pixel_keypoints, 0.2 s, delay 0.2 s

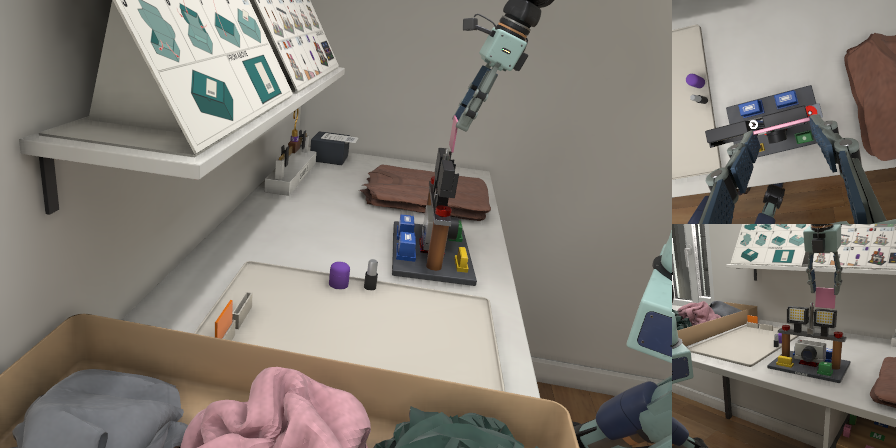R 269 -226 1198, -42 82 38, 10 -38 92, 65. Base. Camera 530, 9 -92 -38

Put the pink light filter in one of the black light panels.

R655266503628350506624339501 B500500500
